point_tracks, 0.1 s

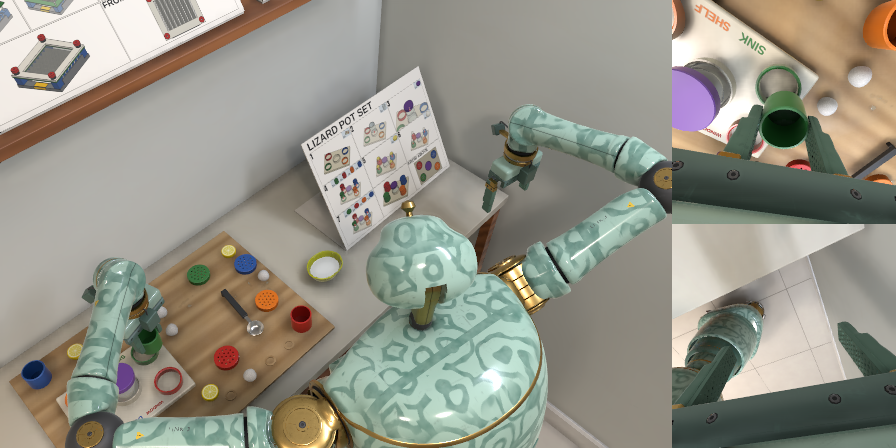R 390 -66 1380, 0 65 76, 81 -44 38, 110. L -391 236 1250, 1 65 76, 45 -68 57, 45. Base. Camera 1199, 0 -64 -77
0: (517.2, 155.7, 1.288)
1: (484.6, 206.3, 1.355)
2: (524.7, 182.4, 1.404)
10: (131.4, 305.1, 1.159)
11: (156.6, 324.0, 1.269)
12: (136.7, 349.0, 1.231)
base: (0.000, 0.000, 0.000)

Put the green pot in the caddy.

0: (517.2, 155.7, 1.288)
1: (484.7, 206.3, 1.355)
2: (524.7, 182.4, 1.404)
10: (121.9, 305.9, 1.157)
11: (146.0, 326.7, 1.264)
12: (128.8, 347.9, 1.232)
